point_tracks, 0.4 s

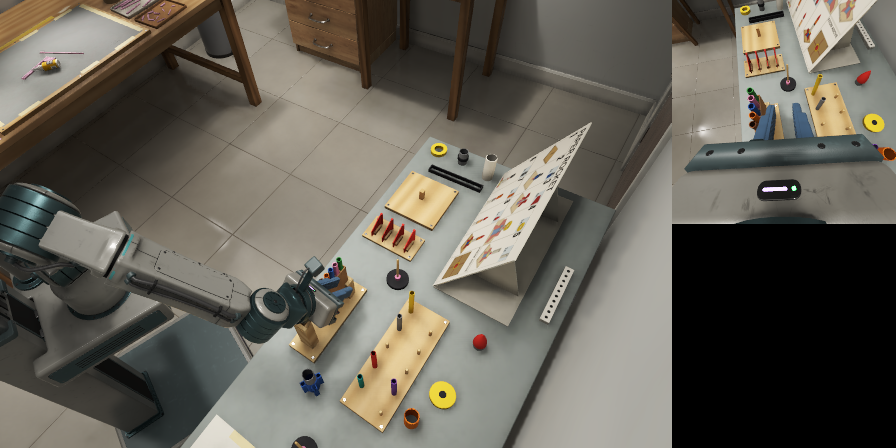R 8 129 917, 57 -9 82, 73 51 -46, 24. Base. Camera 1785, -11 -57 -81
0: (301.7, 300.1, 0.819)
1: (331.3, 280.5, 0.927)
2: (347.2, 292.9, 0.907)
base: (0.000, 0.000, 0.000)

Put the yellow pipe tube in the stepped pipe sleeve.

0: (345.5, 303.0, 0.868)
1: (374.7, 286.6, 0.970)
2: (388.6, 300.7, 0.948)
